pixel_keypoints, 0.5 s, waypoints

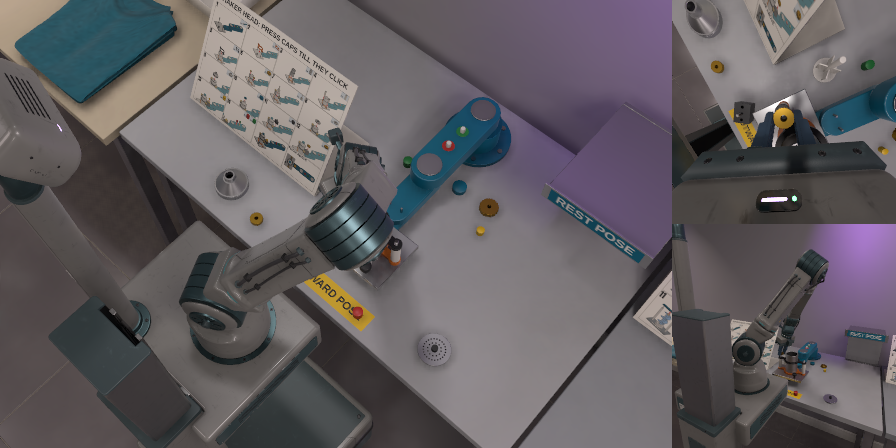R 16 -56 1603, -10 23 97, 89 -42 19, 27. Base. Camera 1555, -3 -46 -89

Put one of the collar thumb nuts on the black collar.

R511435501500462503509456500 B500500500
